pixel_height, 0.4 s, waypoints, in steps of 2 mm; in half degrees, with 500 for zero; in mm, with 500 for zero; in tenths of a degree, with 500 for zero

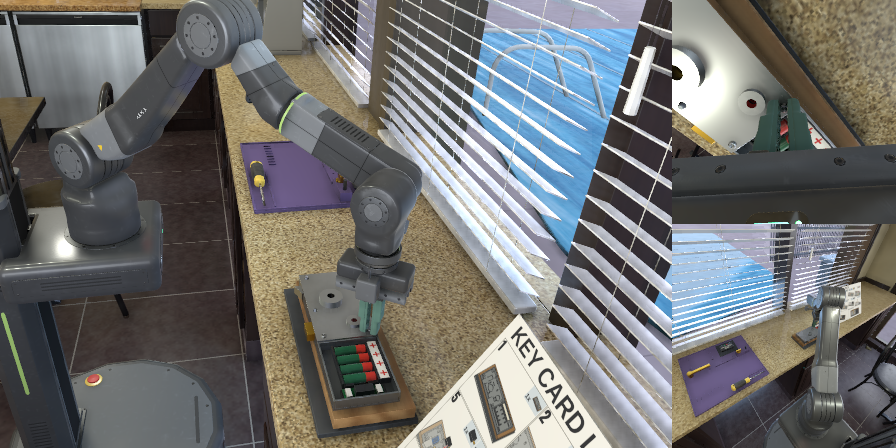R 85 606 712, 0 100 0, 93 0 -37, 7. Base. Camera 1544, 3 51 86, 100 -5 0

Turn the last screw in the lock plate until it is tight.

R369323469500603500493 B500500500
